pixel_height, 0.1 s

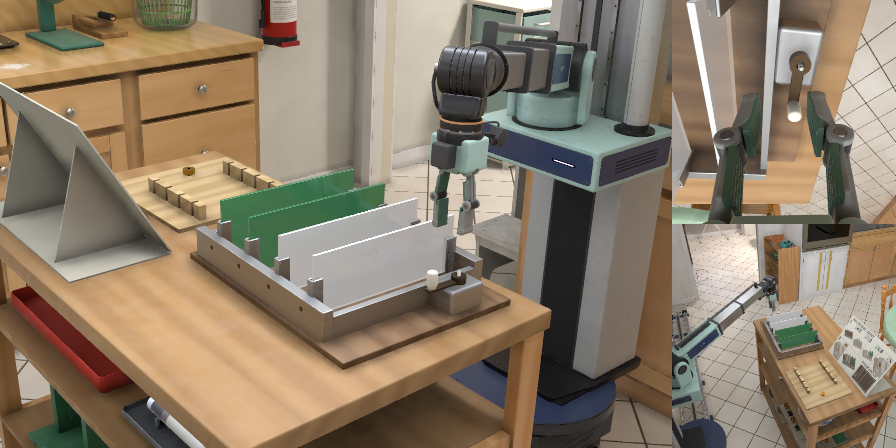R 185 537 1283, -3 100 -6, 70 -3 -71, 36. Base. Camera 688, 1 39 92, 100 -1 0

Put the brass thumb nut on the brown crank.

R419194172479497513500
